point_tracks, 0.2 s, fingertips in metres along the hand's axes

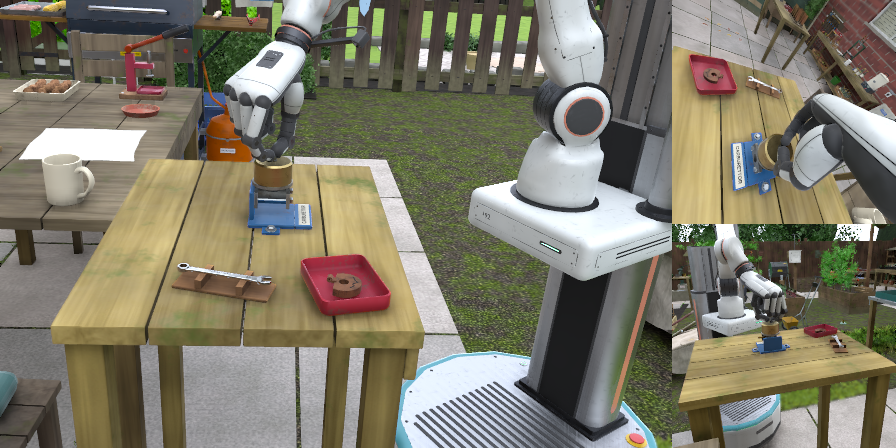R -111 -110 1150, -6 91 40, -55 31 -77, 0, tips 24 53 154, 26 78 157, 9 63 90, -14 59 81, -31 59 73. Base. Camera 477, 6 -91 -40
0: (271.4, 88.9, 1.101)
1: (273.6, 157.4, 1.157)
2: (266.2, 160.1, 1.142)
3 thumb: (0.024, 0.053, 0.154)
4 index: (0.026, 0.078, 0.157)
5 middle: (0.009, 0.063, 0.090)
6 ring: (-0.014, 0.059, 0.081)
7 little: (-0.031, 0.059, 0.073)
base: (0.000, 0.000, 0.000)

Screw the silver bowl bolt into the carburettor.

0: (271.9, 89.3, 1.101)
1: (273.8, 157.7, 1.158)
2: (266.5, 160.4, 1.142)
3 thumb: (0.024, 0.052, 0.154)
4 index: (0.026, 0.079, 0.157)
5 middle: (0.009, 0.064, 0.090)
